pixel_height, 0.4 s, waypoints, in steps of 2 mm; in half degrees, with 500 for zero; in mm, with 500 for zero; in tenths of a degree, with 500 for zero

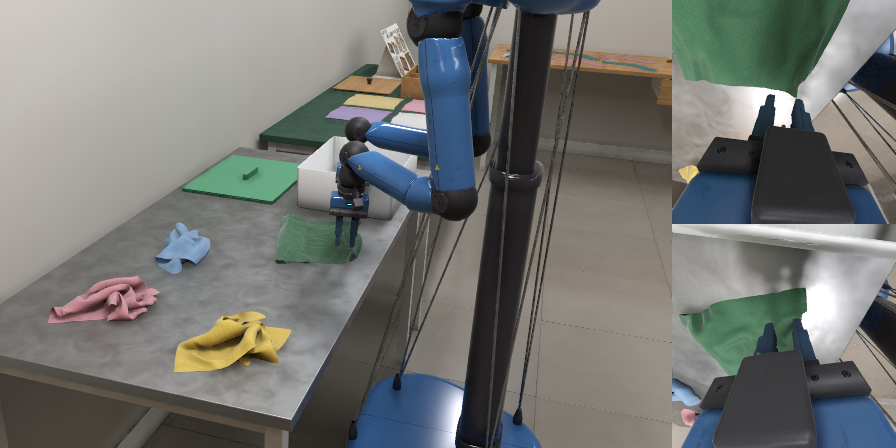R 67 744 1931, -6 100 0, 100 6 -1, 26. L 52 745 1690, -6 100 -1, 100 6 -1, 26. Base. Camera 1612, 2 38 92, 100 -4 0

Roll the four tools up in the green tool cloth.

R326200439500500495506 L322234439500500496504 B500500500
